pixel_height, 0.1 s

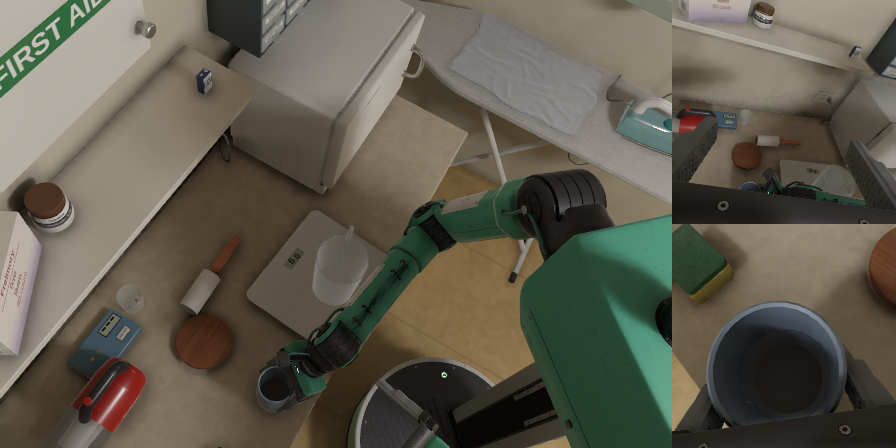R 45 1329 279, -55 79 -27, -43 1 90, 81. L 134 814 131, -64 35 68, 67 -18 72, 110. Camera 1399, 12 88 46, 99 -13 0

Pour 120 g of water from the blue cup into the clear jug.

R274388075500500500490 L354422584
